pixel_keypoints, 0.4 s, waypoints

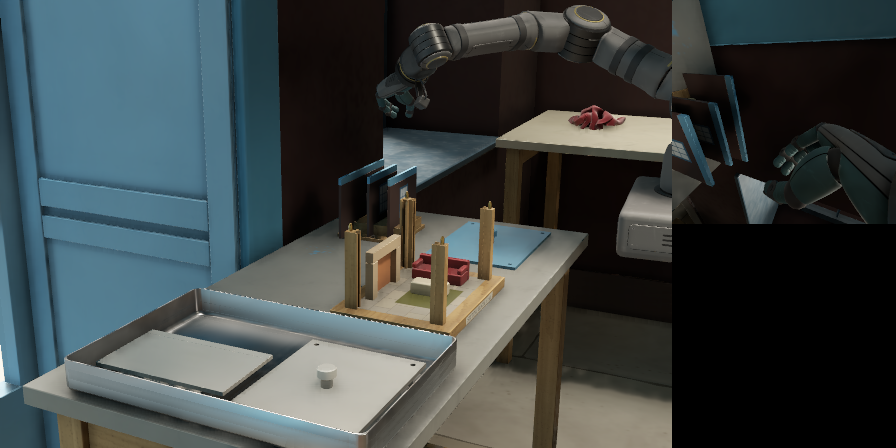R 127 -219 1748, 32 50 80, -89 -13 44, 18, tips 13 24 104, 17 54 105, 3 55 105. Base. Camera 538, 0 -96 -28

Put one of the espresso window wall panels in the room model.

R548381531572433530558430528t500500500i500500500 B500500500
